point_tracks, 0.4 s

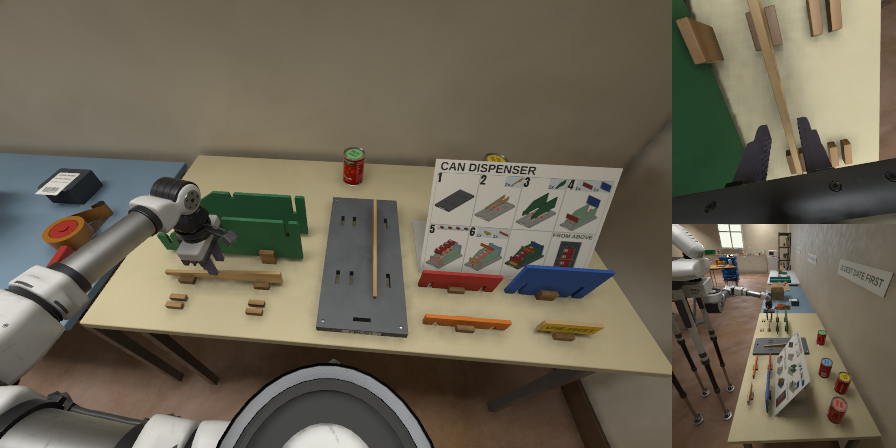R -295 98 686, 1 67 75, -9 74 -66, 30. Base. Head -5 48. Camera 655, 0 -67 -74
0: (196.4, 231.5, 0.597)
1: (218.6, 254.6, 0.703)
2: (211.0, 271.8, 0.669)
base: (0.000, 0.000, 0.000)
head: (-0.089, 0.838)

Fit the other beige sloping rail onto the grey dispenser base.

0: (205.1, 244.1, 0.626)
1: (224.5, 264.2, 0.732)
2: (217.6, 281.2, 0.699)
head: (-0.090, 0.838)
